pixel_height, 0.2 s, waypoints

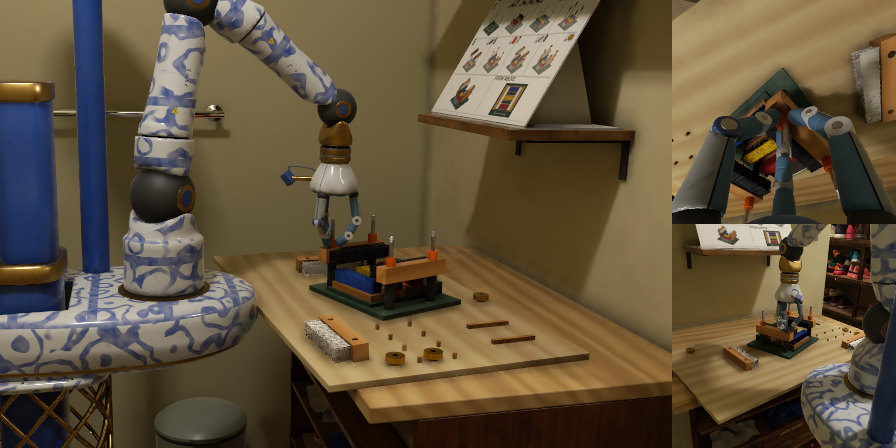R 1 326 1491, -1 100 1, 57 0 82, 12, tips 0 -13 146, 12 7 146, -13 7 145. Base. Camera 445, 0 20 98, 100 -3 0

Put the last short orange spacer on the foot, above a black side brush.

R331237120500500500499t500499500i501500500m500501500
